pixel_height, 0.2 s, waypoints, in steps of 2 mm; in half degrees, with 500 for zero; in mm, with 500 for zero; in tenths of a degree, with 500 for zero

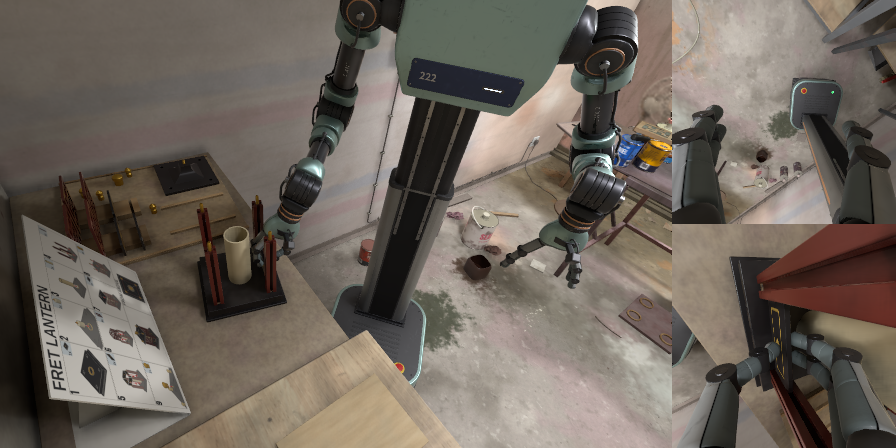R -103 745 668, -36 92 -14, -86 -39 -32, 9, tips 0 -13 145, 12 14 147, -12 14 147. L 540 614 576, 0 100 0, -96 0 26, 126, tips 0 75 145, 12 -74 147, -12 -74 147. Base. Camera 1669, 7 67 74, 99 -11 0

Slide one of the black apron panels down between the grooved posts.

R265253471500500500506t500496500i500502500m500502500 L538270528500500500500 B500500500
